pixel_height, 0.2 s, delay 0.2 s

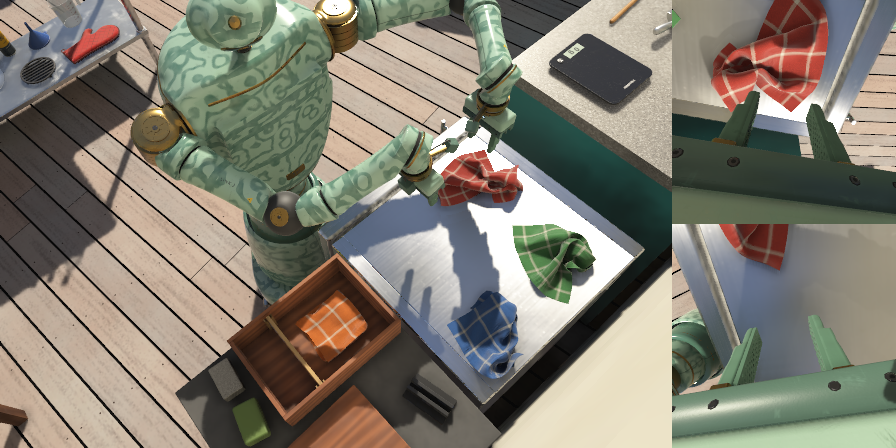R 95 1029 637, 16 98 12, 64 -1 -77, 50. L 245 1030 776, -3 100 -1, -63 -1 77, 50. Base. Camera 1177, -9 87 48, 99 10 0

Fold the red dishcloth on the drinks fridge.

R436178134502500500500 L495124133502500497500 B500500500
